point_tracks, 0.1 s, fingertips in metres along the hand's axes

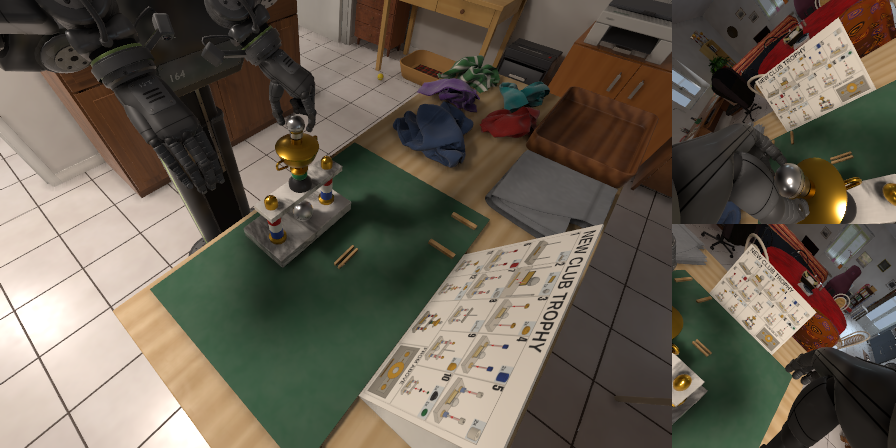R -206 -91 443, -10 58 81, 77 56 -31, 81, tips 13 -13 102, 18 92 103, 3 92 104, -11 92 101, -23 89 85. L -74 -184 564, -3 61 79, -94 -28 18, 27, tips 13 -12 104, 12 -66 105, 5 -36 62, -8 -34 55, -18 -33 50. Base. Camera 657, 3 -61 -79
0: (161.4, 80.1, 0.346)
1: (170.3, 142.9, 0.458)
2: (214.3, 177.9, 0.428)
3 thumb: (0.013, -0.013, 0.102)
4 index: (0.018, 0.092, 0.103)
5 middle: (0.003, 0.092, 0.104)
6 ring: (-0.011, 0.092, 0.101)
7 little: (-0.023, 0.089, 0.085)
10: (288.8, 53.4, 0.469)
11: (282.7, 119.3, 0.568)
12: (306.3, 125.0, 0.560)
13 thumb: (0.013, -0.012, 0.104)
14 index: (0.012, -0.066, 0.105)
15 middle: (0.005, -0.036, 0.062)
16 ring: (-0.008, -0.034, 0.055)
17 little: (-0.018, -0.033, 0.050)
base: (0.000, 0.000, 0.000)

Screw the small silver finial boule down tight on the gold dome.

0: (161.5, 80.2, 0.346)
1: (170.3, 142.9, 0.458)
2: (214.3, 177.9, 0.428)
3 thumb: (0.013, -0.014, 0.101)
4 index: (0.018, 0.092, 0.102)
7 little: (-0.024, 0.090, 0.084)
10: (288.4, 53.6, 0.469)
11: (282.6, 119.5, 0.568)
12: (306.4, 125.0, 0.560)
17 little: (-0.018, -0.032, 0.050)
